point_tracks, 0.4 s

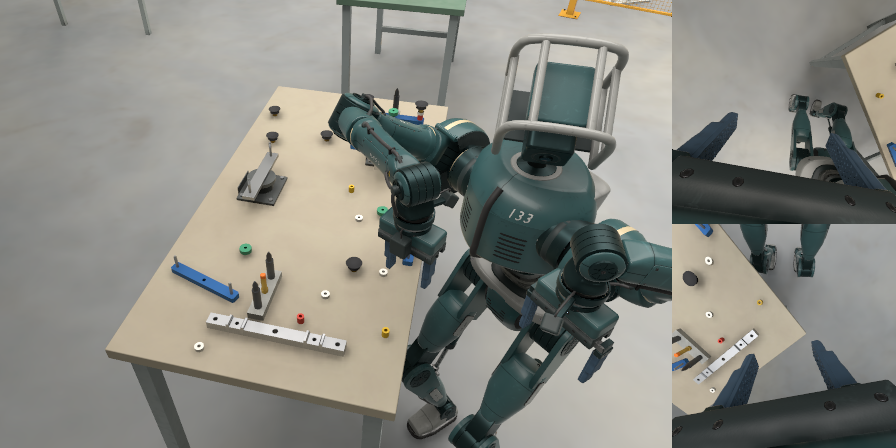R 133 86 1011, 3 72 70, 77 43 -47, 67. L 346 193 865, -1 74 67, -53 -57 63, 110. Base. Camera 1065, 1 -74 -67
0: (411.9, 223.2, 0.928)
1: (388.1, 258.9, 1.032)
2: (427.2, 281.1, 0.991)
10: (577.0, 295.4, 0.785)
11: (523.3, 317.1, 0.906)
12: (587.9, 375.6, 0.825)
base: (0.000, 0.000, 0.000)

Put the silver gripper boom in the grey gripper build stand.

0: (387.9, 237.3, 0.957)
1: (365.8, 273.1, 1.056)
2: (404.8, 285.2, 1.034)
10: (577.0, 295.5, 0.785)
11: (523.3, 317.3, 0.906)
12: (587.8, 375.7, 0.825)
